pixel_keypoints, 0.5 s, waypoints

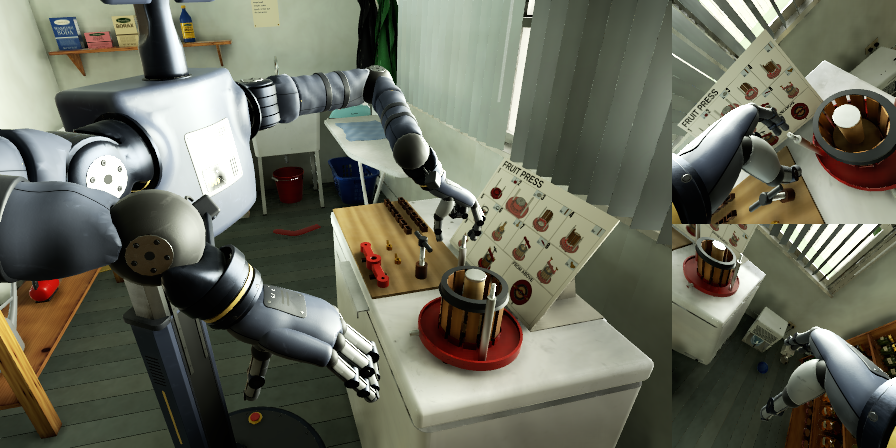R -29 164 426, 4 88 46, 99 -11 12, 96, tips 15 -12 123, 21 106 124, 4 106 125, -13 107 122, -28 104 102. L 269 24 911, 6 89 45, -100 8 -3, 58, tips 15 -10 124, 24 -83 125, 6 -83 126, -9 -40 65, -21 -39 59. Base. Camera 667, -5 -89 -46

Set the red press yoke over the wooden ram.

R462594499 L561448654544514644575509650t500501500i500500500m500500500r500500501l500500500 B500500500
